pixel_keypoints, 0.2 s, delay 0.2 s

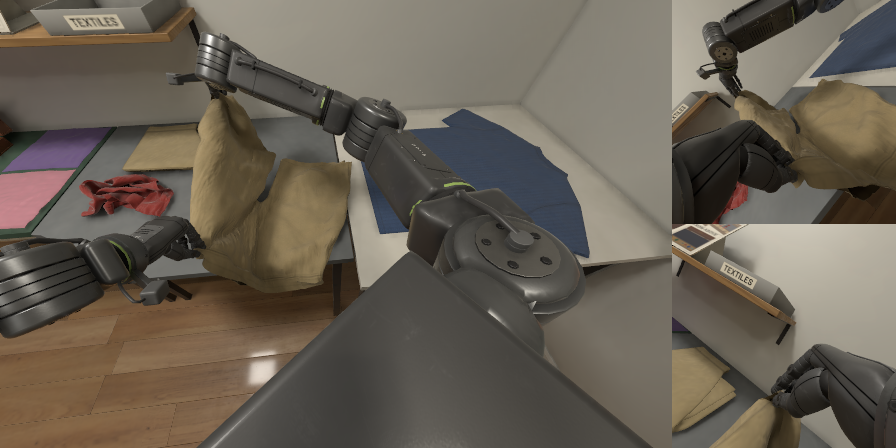R -302 -330 558, -36 22 91, -26 -96 13, 0, tips 10 32 104, 18 41 105, 1 43 105, -10 38 102, -23 39 92. L -259 46 416, 2 41 91, -10 91 -41, 0, tips 13 -31 105, 19 -44 106, 3 -43 107, -11 -38 102, -23 -40 92. Base. Head -41 54. Camera 535, 0 -58 -82

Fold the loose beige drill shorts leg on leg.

R360233498370306498369295498t508534480i497482490m503491494r500500500l500501500 L296495500348543499353527499t505464480i496523488m501514492r500499501l500500500 B489493494 E501500
